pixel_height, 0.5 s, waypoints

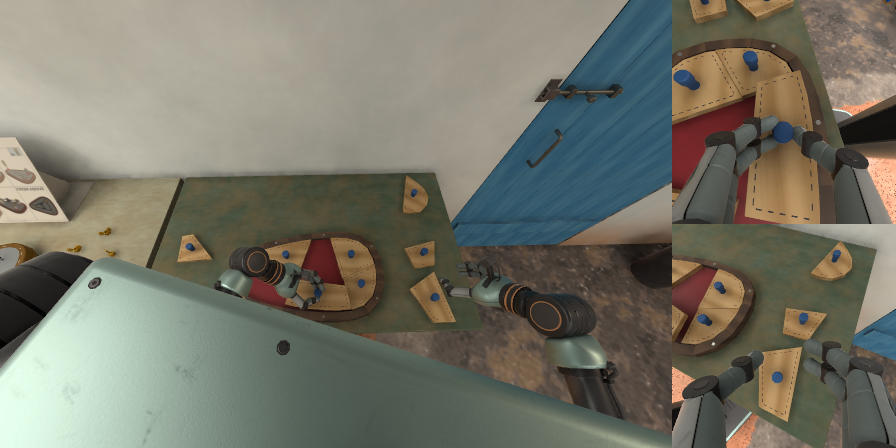R 310 615 204, -30 78 55, 88 0 47, 44, tips 0 -31 146, 12 30 147, -12 29 146. L -57 705 183, 61 79 -10, -17 0 -99, 13, tips 0 16 145, 12 -14 147, -12 -14 146. Base. Camera 776, 0 86 51, 100 0 0

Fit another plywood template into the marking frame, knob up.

R453275161500500500499t500501499i500500500m500500500 L316293058498496500487t500483492i500515494m500512495 B500500500
